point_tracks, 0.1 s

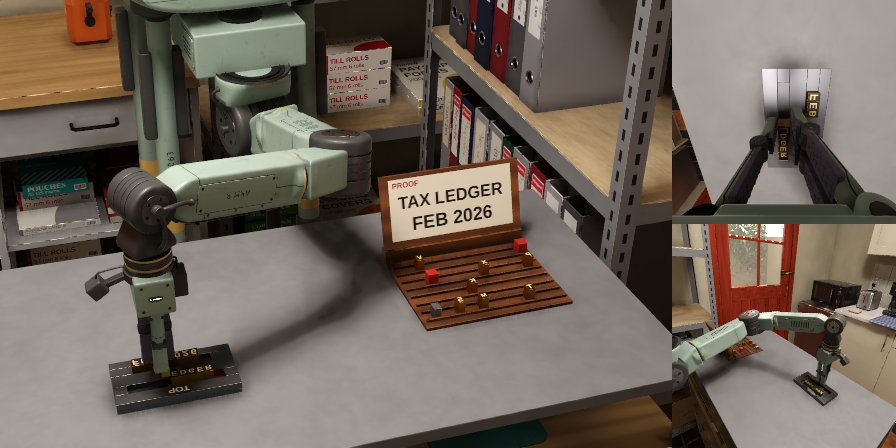R -246 181 1512, 1 86 50, -28 -48 83, 16. Base. Camera 998, 0 -86 -51
0: (150.1, 281.4, 1.451)
1: (160.0, 361.4, 1.497)
2: (156.1, 346.3, 1.527)
base: (0.000, 0.000, 0.000)

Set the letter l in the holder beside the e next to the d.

0: (151.0, 283.0, 1.457)
1: (160.7, 363.0, 1.501)
2: (157.3, 349.9, 1.529)
